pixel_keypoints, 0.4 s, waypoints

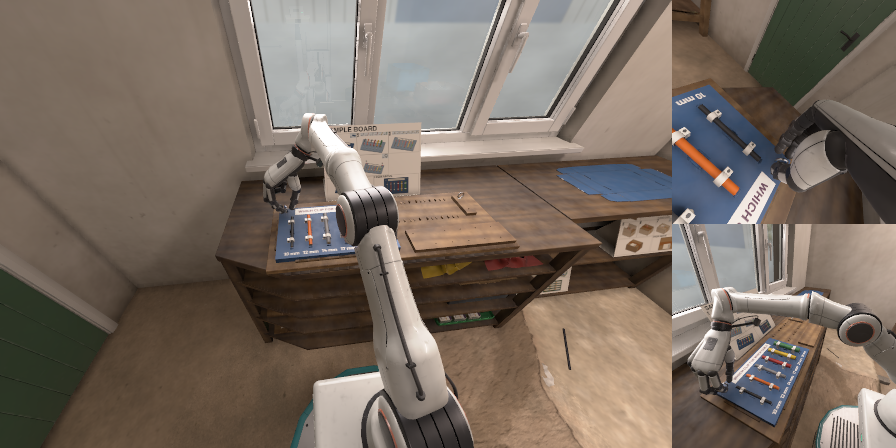R -184 -64 827, 0 74 68, -95 22 -23, 17, tips 22 47 177, 30 84 178, 5 87 177, -14 57 94, -31 56 84. Base. Head -7 42. Camera 577, 0 -74 -67

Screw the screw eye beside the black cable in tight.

R444434510454475506446477509t500505500i501500500m501496499r500500500l500500500 B500500500 E500500
